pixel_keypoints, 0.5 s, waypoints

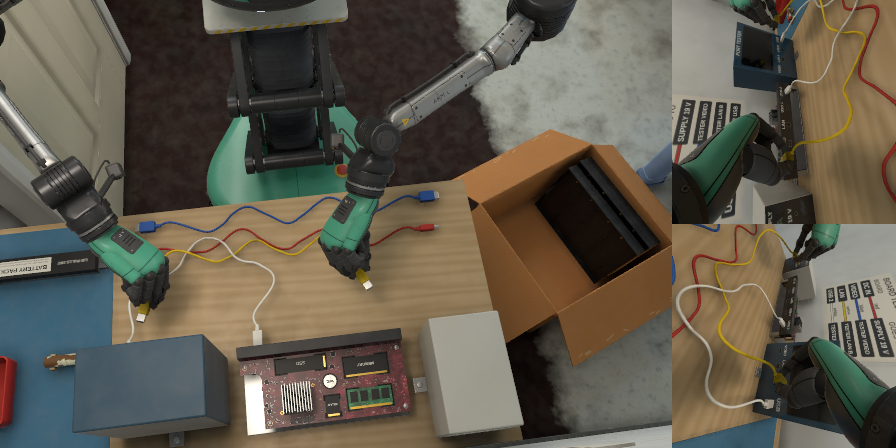R -301 120 921, -11 84 53, 97 21 -13, 1, tips 13 36 124, 16 59 125, 6 45 62, -10 43 56, -22 42 51. L 34 72 941, 33 76 55, 79 -54 28, 1, tips 12 -35 124, 17 -58 125, 7 -45 63, -10 -43 56, -22 -42 51. Base. Camera 1004, 0 -38 -93

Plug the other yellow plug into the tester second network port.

R289532497305626496315625499t506530486i506471486m500500501r500500500l500500500 L478491496494583491484588495t507471487i505529485r500500500l500500500
